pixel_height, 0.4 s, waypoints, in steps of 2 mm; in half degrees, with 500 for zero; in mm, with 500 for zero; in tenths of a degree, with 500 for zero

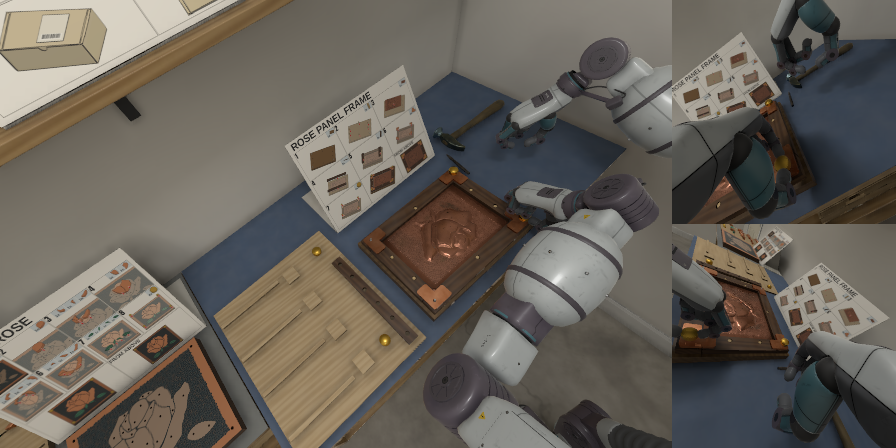R 396 702 643, -1 100 0, -100 -1 1, 11, tips 24 36 133, 26 81 135, 8 54 93. L 365 755 439, -3 100 4, 64 5 -77, 10, tips 24 -36 133, 26 -77 135, 9 -55 79. Base. Camera 1607, -14 84 53, 99 16 0

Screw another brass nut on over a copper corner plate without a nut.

R517145452500500500501t500500500i500500500m500500500 L521218425500500500490t501495498i501507497m500500500 B500500500
